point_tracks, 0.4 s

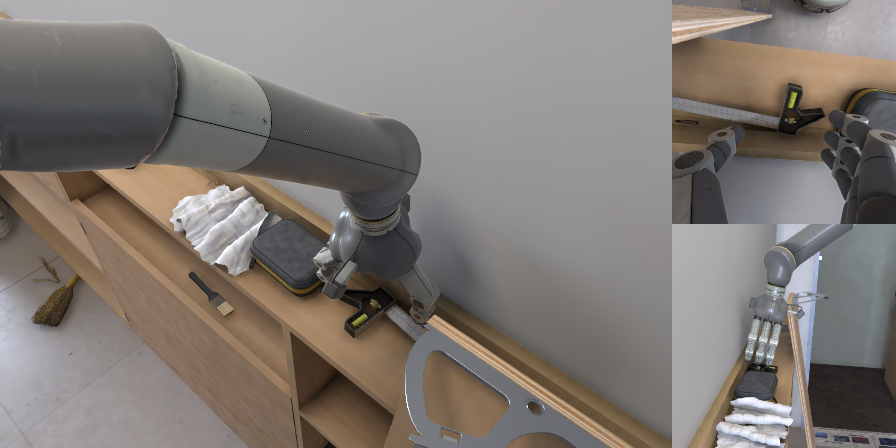R 65 92 770, 11 58 81, -78 -46 43, 110, tips 0 -67 178, 30 67 179, 0 66 179, -30 67 179. Camera 683, 0 -70 -71
0: (376.0, 241.1, 0.673)
1: (418.2, 310.6, 0.742)
2: (344.4, 264.7, 0.798)
3: (0.000, -0.067, 0.178)
4: (0.030, 0.067, 0.179)
5: (0.000, 0.066, 0.179)
6: (-0.030, 0.067, 0.179)

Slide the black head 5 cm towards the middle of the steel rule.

0: (374.3, 246.2, 0.683)
1: (419.1, 316.2, 0.750)
2: (340.9, 267.1, 0.811)
3: (0.000, -0.072, 0.176)
4: (0.030, 0.071, 0.178)
5: (0.000, 0.071, 0.178)
6: (-0.030, 0.070, 0.178)
